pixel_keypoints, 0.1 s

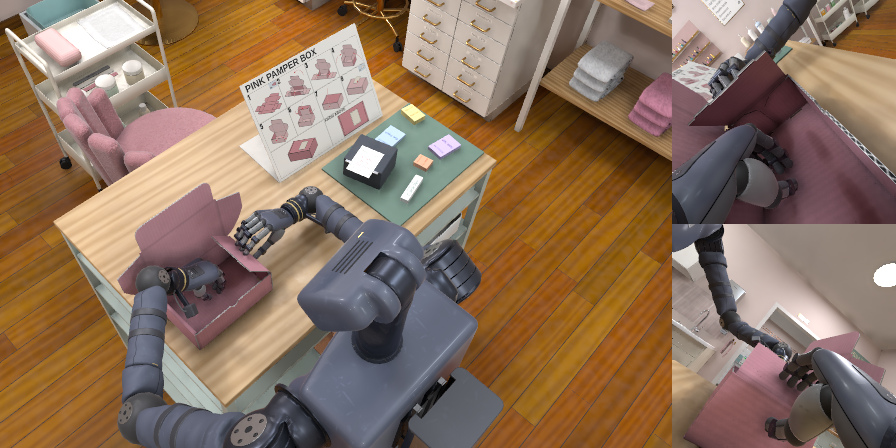R -210 70 1554, -63 78 0, -30 -25 -92, 50, tips 15 14 125, 22 81 125, 4 78 124, -13 80 121, -27 82 109. L -308 171 1562, 4 51 86, -71 62 -34, 13, tips 15 -33 125, 21 -61 125, 4 -60 126, -13 -61 122, -27 -63 109. Base. Camera 2233, 3 -59 -81

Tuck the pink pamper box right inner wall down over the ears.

R440489493420549504404544500t500501500i499499500m500502501r500500500l500500500 L367574508372614506384598508t500505501i500500500m500500500r500499500l500499500 B500500500
